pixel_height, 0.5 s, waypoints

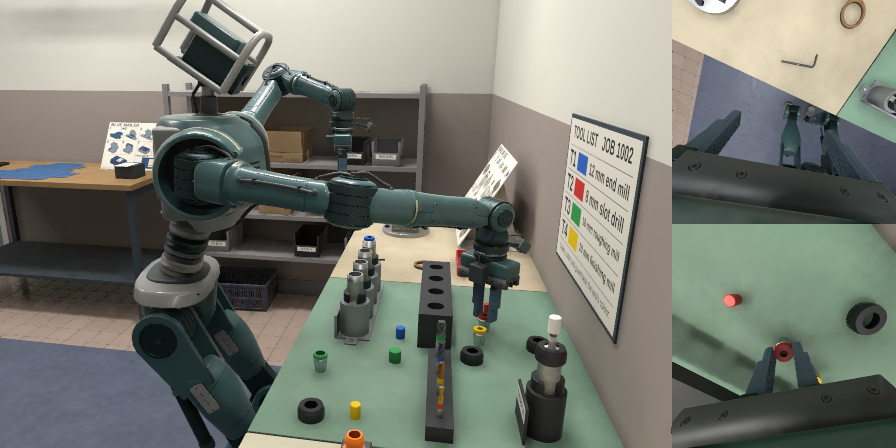R 305 473 1003, 0 100 0, 63 0 -77, 24. L 17 282 1491, 0 100 0, 3 0 -100, 110. Base. Camera 512, 0 27 96, 100 0 0

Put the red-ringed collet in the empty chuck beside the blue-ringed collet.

R464270123500500500476 L341175231 B500500500
